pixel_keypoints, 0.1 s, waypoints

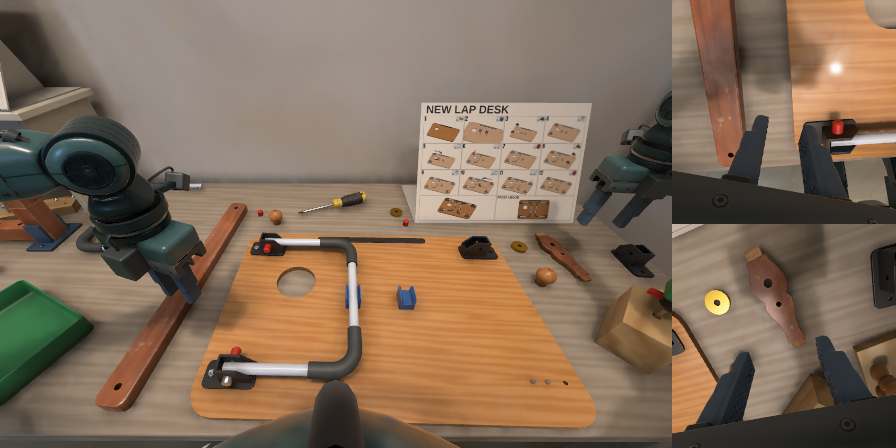R 520 -10 511, 0 76 65, 99 7 -9, 55. L -226 96 382, 0 77 64, 95 20 -25, 28. Base. Head 0 40. Camera 452, 0 -77 -64

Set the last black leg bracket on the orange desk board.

R811407501743490500785493501 L307503498359603500332590500 B513437501 E502500
